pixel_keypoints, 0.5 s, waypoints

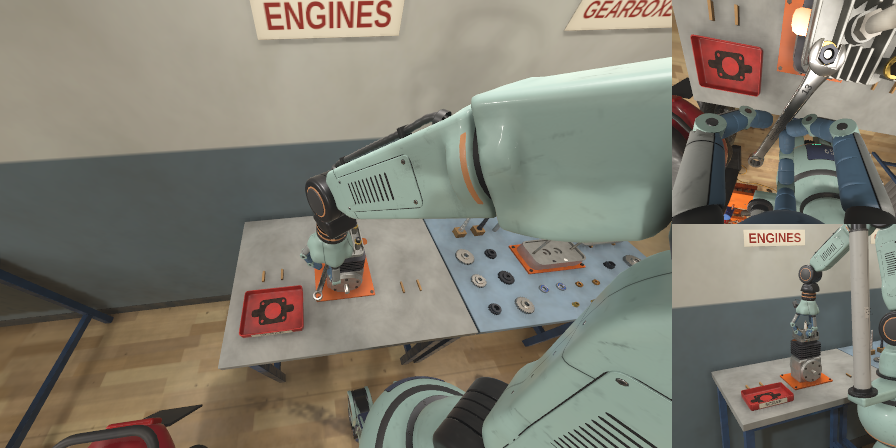R -19 110 544, -8 63 77, 97 23 -9, 13, tips 0 -23 137, 6 8 135, -7 8 135. Base. Head -8 50. Camera 744, 0 -64 -76

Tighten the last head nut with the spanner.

R477517516475554519481561514t500499502i496495496m504495496 B500500500
